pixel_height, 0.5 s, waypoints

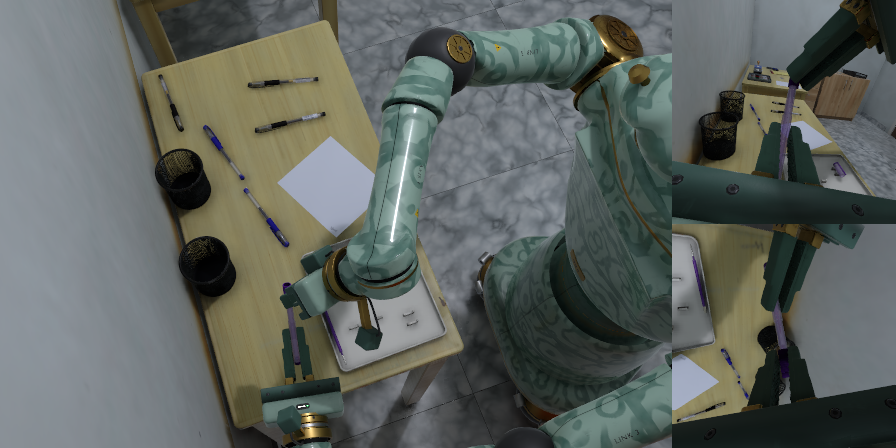R -86 903 260, -58 81 3, -66 -45 -61, 11. L -91 961 214, -16 7 99, 99 5 16, 10. Base. Camera 1160, -3 92 38, 100 3 0

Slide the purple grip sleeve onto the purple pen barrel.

R294298253500500500489 L293336199500500500490
